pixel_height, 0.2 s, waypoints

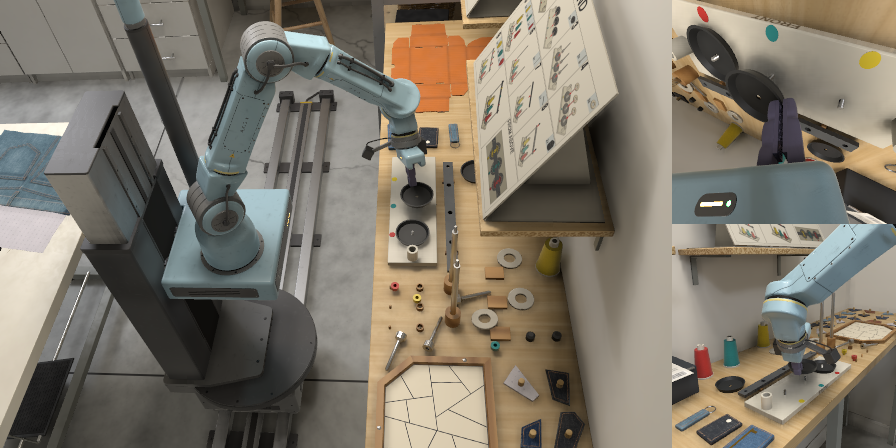R 72 1104 1036, 11 89 -44, -20 45 87, 2. Base. Camera 1169, -8 77 64, 100 10 0

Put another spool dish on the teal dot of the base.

R408181056499505501498 B500500500
